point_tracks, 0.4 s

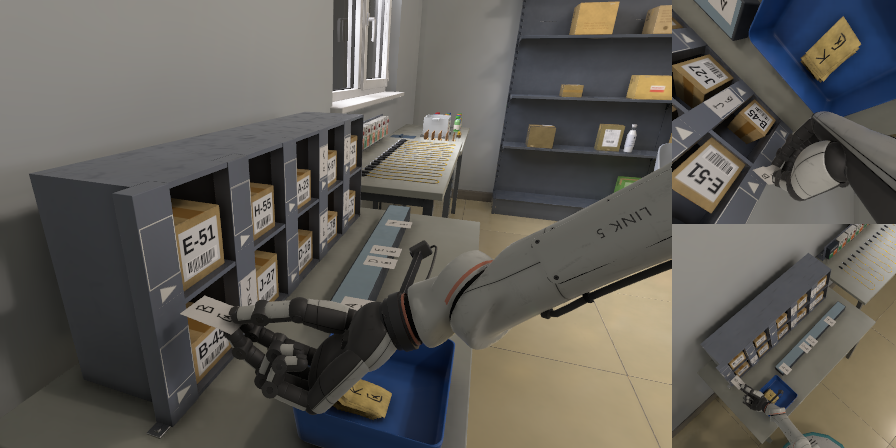R -119 130 522, -97 -23 6, -18 89 42, 0, tips 22 55 176, 33 74 178, 9 75 178, -14 57 91, -30 55 83. Base. Camera 485, 1 -93 -36
0: (333.2, 347.2, 0.515)
1: (243.8, 317.7, 0.518)
2: (242.4, 329.8, 0.527)
3: (0.022, 0.055, 0.176)
4: (0.033, 0.074, 0.178)
5: (0.009, 0.075, 0.178)
6: (-0.014, 0.057, 0.091)
7: (-0.030, 0.055, 0.083)
base: (0.000, 0.000, 0.000)

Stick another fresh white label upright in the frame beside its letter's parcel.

0: (326.6, 356.0, 0.508)
1: (236.2, 324.9, 0.509)
2: (234.6, 337.0, 0.518)
4: (0.034, 0.074, 0.178)
5: (0.008, 0.075, 0.178)
